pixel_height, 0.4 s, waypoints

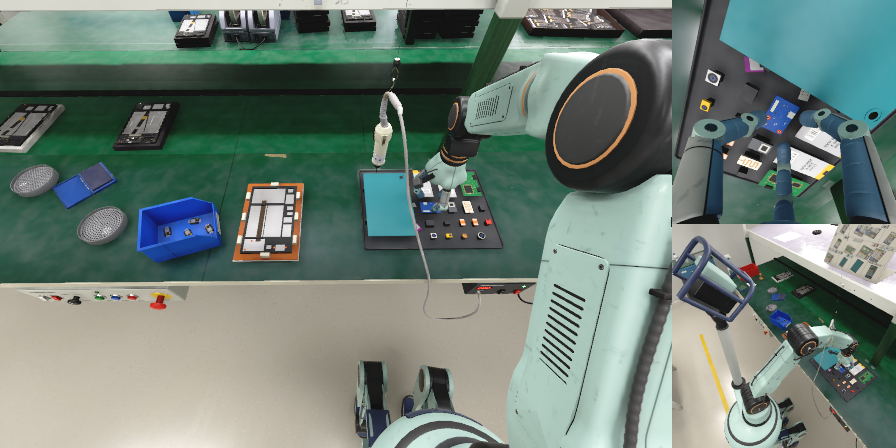R 257 586 448, -1 100 0, -1 0 100, 43, tips 0 -31 146, 25 14 146, -25 14 146. Base. Head 5 58. Camera 636, 0 85 53, 100 0 0

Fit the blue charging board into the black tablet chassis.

R430201031500500500502t500500501i501501501m499501501
